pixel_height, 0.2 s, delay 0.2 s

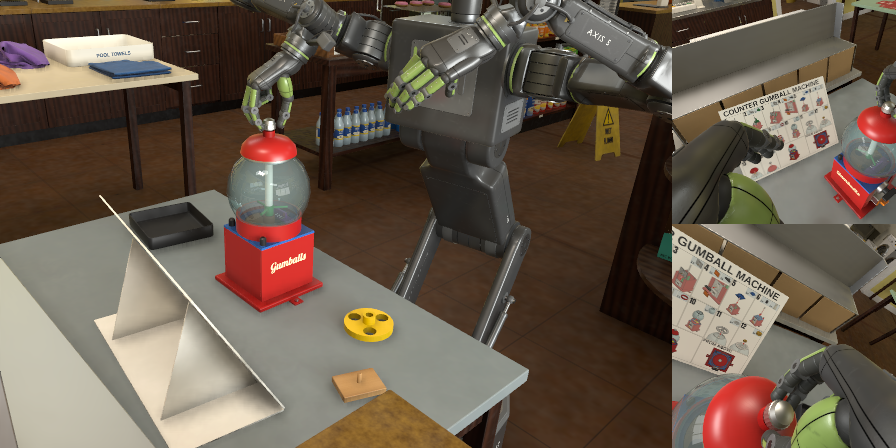R -117 347 1198, 2 100 0, -93 2 -36, 25, tips 15 26 124, 24 66 125, 5 65 125, -10 43 56, -22 42 51. L 154 233 1015, -23 86 45, 89 0 46, 96, tips 15 12 123, 21 -106 124, 4 -106 125, -13 -107 122, -28 -104 102. Base. Camera 722, 2 43 90, 100 -5 0

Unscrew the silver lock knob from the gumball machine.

R268121375501605500498t500500500i499498499m500499500r500500500l500500500 L421092489 B500500500
